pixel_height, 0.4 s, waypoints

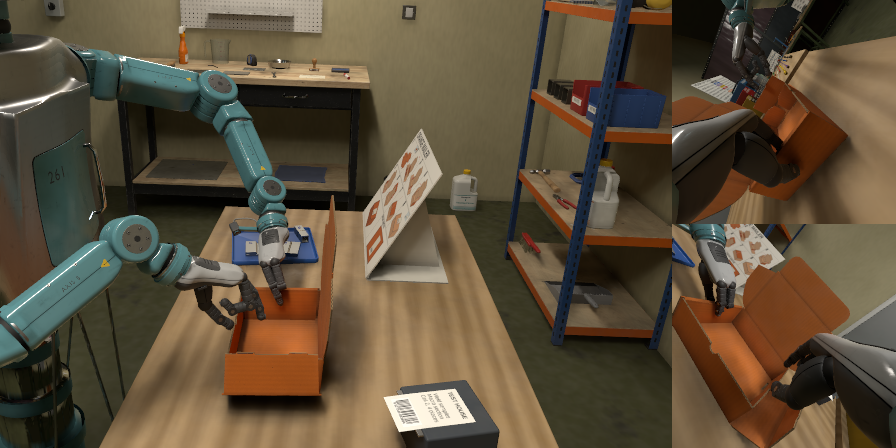R -146 524 853, 22 97 5, 91 -23 35, 12, tips 17 41 121, 14 92 126, 6 43 75. L -91 605 1085, 26 94 -24, -4 26 97, 4, tips 15 -32 124, 16 -59 126, 7 -43 74. Base. Camera 657, 1 38 93, 100 -4 0

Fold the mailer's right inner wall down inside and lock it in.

R248321152494425489531t498470503i501502500m500500500 L279296052500500500496t500493498i501511498m500499499 B500500500
